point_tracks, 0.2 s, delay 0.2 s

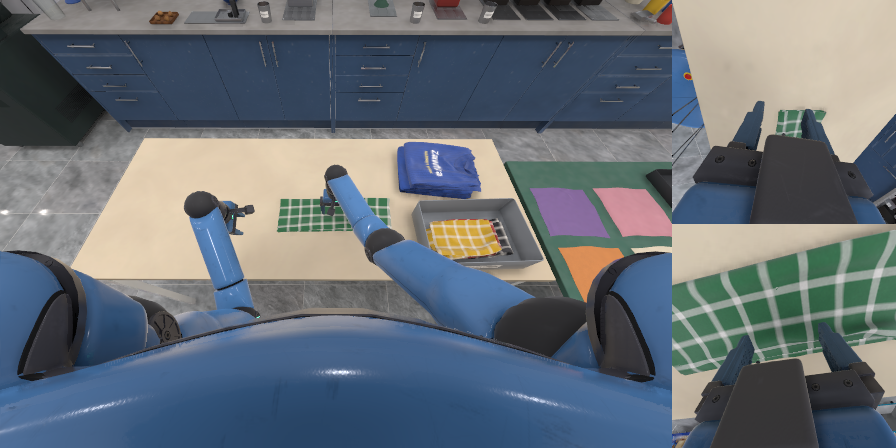R 0 -57 949, 0 47 88, 100 1 0, 94. L -344 0 795, 1 21 98, 1 -98 21, 55. Base. Head 0 62. Camera 863, 0 -47 -88
0: (335.0, 193.0, 0.843)
1: (321.5, 209.4, 0.949)
2: (348.4, 209.7, 0.949)
10: (221.1, 214.6, 0.677)
11: (239.2, 212.8, 0.803)
12: (237.1, 233.4, 0.787)
base: (0.000, 0.000, 0.000)
head: (0.002, 1.083)

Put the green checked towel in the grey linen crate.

0: (334.0, 192.5, 0.844)
1: (320.6, 209.2, 0.949)
2: (347.4, 208.9, 0.951)
10: (220.3, 214.5, 0.675)
11: (238.5, 212.7, 0.800)
12: (236.4, 233.3, 0.785)
